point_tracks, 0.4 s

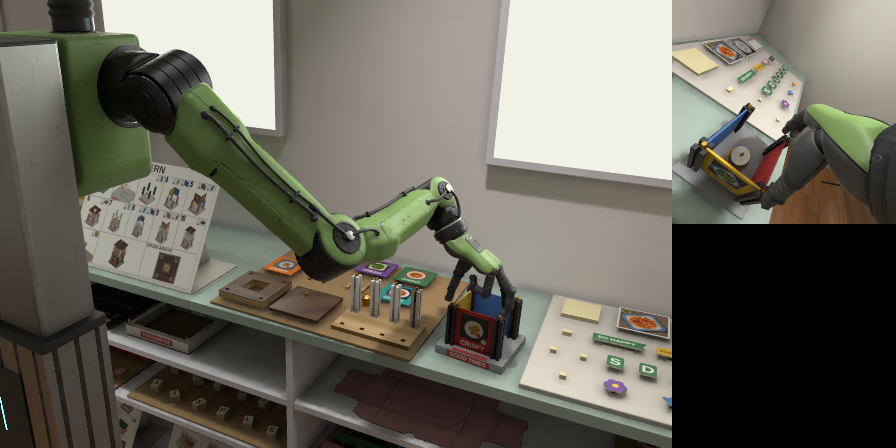R 274 151 1193, -3 96 29, 87 17 -46, 95, tips 15 -9 124, 24 99 125, 6 102 125, -10 41 62. Base. Camera 685, 1 -94 -35
0: (482.8, 242.4, 1.158)
1: (448.0, 294.5, 1.219)
2: (506.1, 307.9, 1.167)
3: (0.015, -0.009, 0.124)
4: (0.024, 0.099, 0.125)
5: (0.006, 0.102, 0.125)
6: (-0.010, 0.041, 0.062)
base: (0.000, 0.000, 0.000)

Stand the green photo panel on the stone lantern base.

0: (483.0, 240.2, 1.157)
1: (448.3, 292.6, 1.218)
2: (506.5, 305.8, 1.165)
3: (0.015, -0.008, 0.124)
4: (0.024, 0.102, 0.125)
6: (-0.010, 0.040, 0.066)
